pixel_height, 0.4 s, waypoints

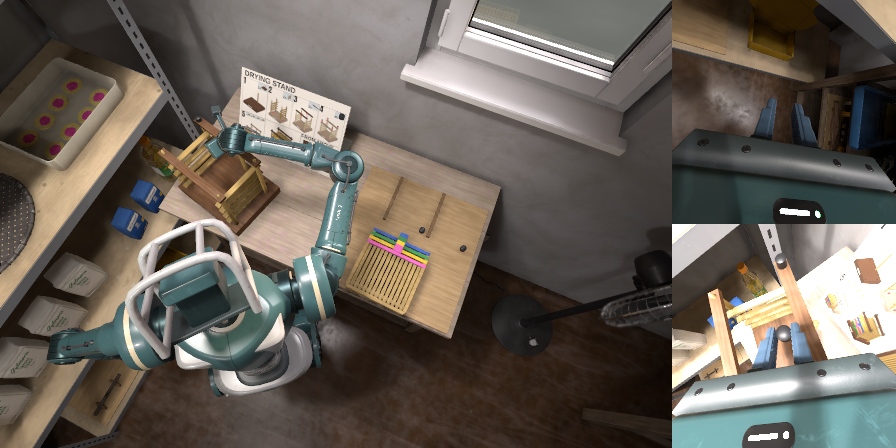R -360 1028 663, -47 75 47, 73 4 68, 20. L -622 1534 187, -29 77 57, 47 -40 79, 22. Base. Camera 1850, 0 93 36, 100 0 0

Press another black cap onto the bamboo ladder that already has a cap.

R165140837504460497480 L173319317 B500500500
